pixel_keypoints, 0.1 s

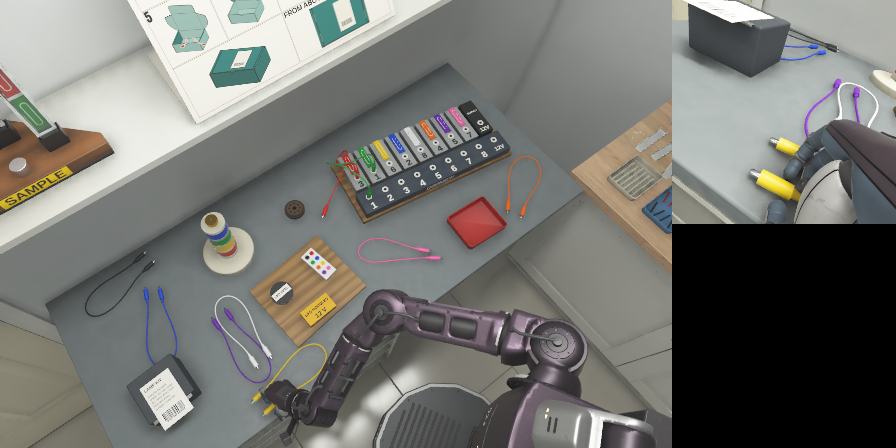R -155 445 1189, -25 62 74, -68 -66 32, 12, tips 14 22 90, 14 57 91, 5 36 62, -8 33 55, -18 32 50. Base. Camera 1261, -2 -42 -91

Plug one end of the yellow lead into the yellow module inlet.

R444744500439778501432767499t501505500i501496500m500500500r500500500l500500500 B500500500
